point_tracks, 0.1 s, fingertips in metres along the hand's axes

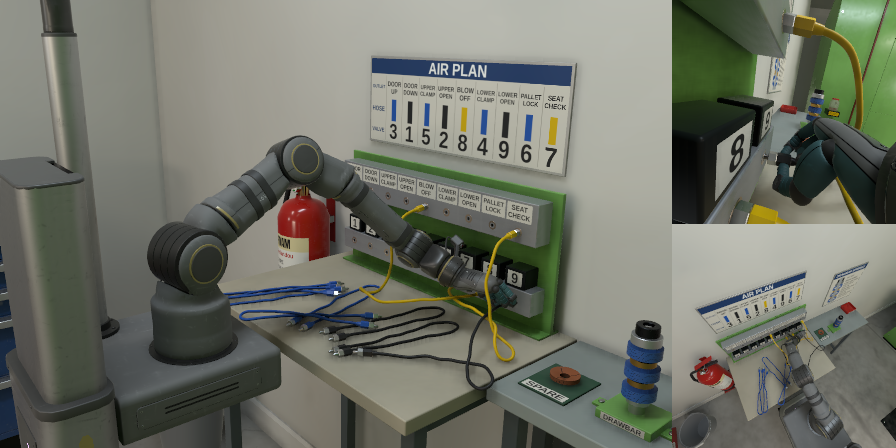R 339 162 1277, 68 68 29, 43 -5 -90, 0, tips 10 30 90, 15 47 92, 5 38 52. Base. Camera 1426, 0 -96 -28
0: (469.9, 265.6, 1.242)
1: (504.4, 305.4, 1.286)
2: (511.3, 306.1, 1.268)
3 thumb: (0.010, 0.030, 0.090)
4 index: (0.015, 0.047, 0.092)
5 middle: (0.005, 0.038, 0.052)
base: (0.000, 0.000, 0.000)

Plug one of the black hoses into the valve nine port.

0: (468.2, 264.2, 1.255)
1: (505.2, 302.6, 1.295)
2: (511.4, 303.4, 1.276)
3 thumb: (0.019, 0.054, 0.073)
4 index: (0.021, 0.024, 0.073)
